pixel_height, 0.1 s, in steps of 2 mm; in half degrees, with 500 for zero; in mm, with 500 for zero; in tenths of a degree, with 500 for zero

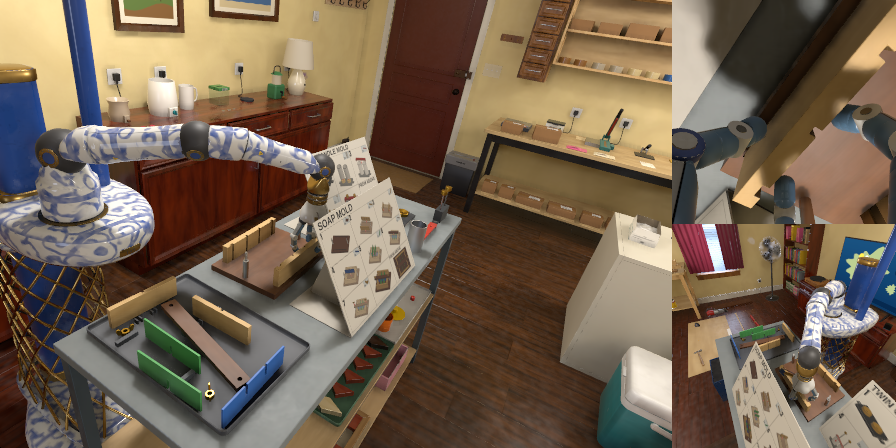R 8 643 1050, -2 100 -2, -92 -1 39, 59, tips 0 -23 146, 38 25 147, -38 23 146. Base. Camera 1549, 6 47 88, 99 -13 0

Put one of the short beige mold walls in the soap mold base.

R309245453500500500495t500505501i499498500m500500500 B500500500
